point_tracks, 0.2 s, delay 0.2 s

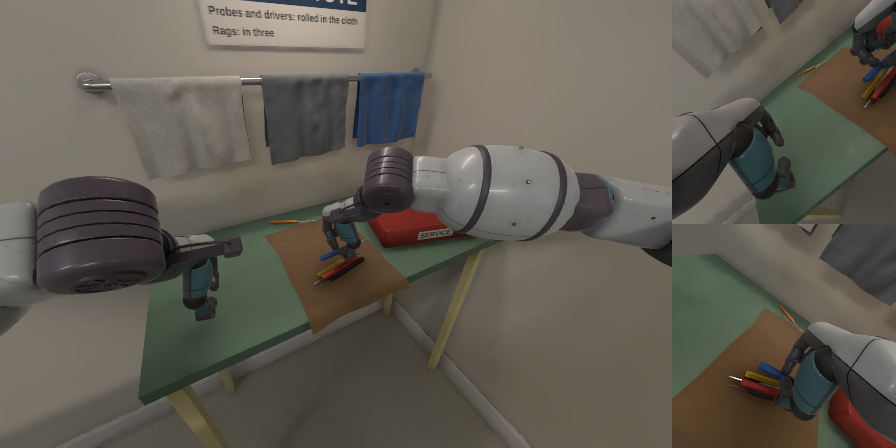R 9 66 602, 0 84 55, -51 -47 72, 0, tips 25 43 134, 28 69 135, 8 55 81. L -221 131 442, 0 83 55, 31 53 -79, 10, tips 24 -36 134, 26 -80 136, 9 -54 92. Base. Head -17 33. Camera 436, 0 -84 -54
0: (339.1, 207.1, 0.536)
1: (340.7, 252.8, 0.595)
2: (336.4, 248.2, 0.609)
3: (0.025, 0.043, 0.134)
4: (0.028, 0.069, 0.135)
5: (0.008, 0.055, 0.081)
10: (188.6, 243.7, 0.376)
11: (209.9, 303.6, 0.430)
12: (211.2, 290.6, 0.454)
13: (0.024, -0.036, 0.134)
14: (0.026, -0.080, 0.136)
15: (0.009, -0.054, 0.092)
base: (0.000, 0.000, 0.000)
head: (-0.297, 0.576)

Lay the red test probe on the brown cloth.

0: (339.1, 213.0, 0.531)
1: (340.8, 258.8, 0.588)
2: (336.4, 254.1, 0.603)
3: (0.025, 0.046, 0.133)
4: (0.028, 0.066, 0.133)
5: (0.008, 0.054, 0.082)
10: (188.7, 243.7, 0.376)
11: (209.9, 303.6, 0.430)
12: (211.3, 290.6, 0.454)
13: (0.024, -0.035, 0.134)
14: (0.026, -0.079, 0.136)
